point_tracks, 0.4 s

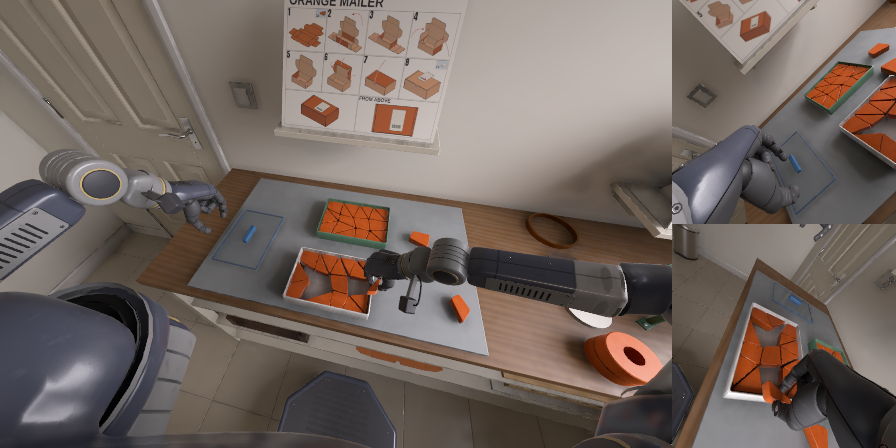R 107 163 606, 1 65 76, -82 -43 37, 4, tips 15 32 124, 16 57 126, 6 45 62, -10 43 56, -22 42 51. L -290 -8 535, 0 64 77, -39 71 -59, 22, tips 15 -21 125, 15 -73 126, 6 -43 74, -10 -40 66, -21 -39 60. Base. Head 13 50. Camera 669, 0 -64 -77
0: (381.2, 260.2, 0.514)
1: (378.4, 285.6, 0.601)
2: (370.6, 280.8, 0.610)
3: (0.015, 0.032, 0.124)
4: (0.016, 0.057, 0.126)
5: (0.006, 0.045, 0.062)
6: (-0.010, 0.043, 0.056)
7: (-0.022, 0.042, 0.051)
10: (188.3, 180.1, 0.443)
11: (207.2, 226.2, 0.522)
12: (219.9, 213.8, 0.547)
13: (0.015, -0.021, 0.125)
14: (0.015, -0.073, 0.126)
15: (0.006, -0.043, 0.074)
16: (-0.010, -0.040, 0.066)
17: (-0.021, -0.039, 0.060)
base: (0.000, 0.000, 0.000)
head: (0.227, 0.872)

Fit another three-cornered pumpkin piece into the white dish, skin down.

0: (360.7, 253.9, 0.525)
1: (360.5, 278.2, 0.616)
2: (353.4, 276.2, 0.619)
3: (0.018, 0.045, 0.121)
4: (0.018, 0.045, 0.122)
6: (-0.010, 0.044, 0.055)
10: (188.1, 180.1, 0.443)
11: (207.1, 226.2, 0.522)
12: (219.7, 213.8, 0.547)
17: (-0.021, -0.040, 0.060)
base: (0.000, 0.000, -0.001)
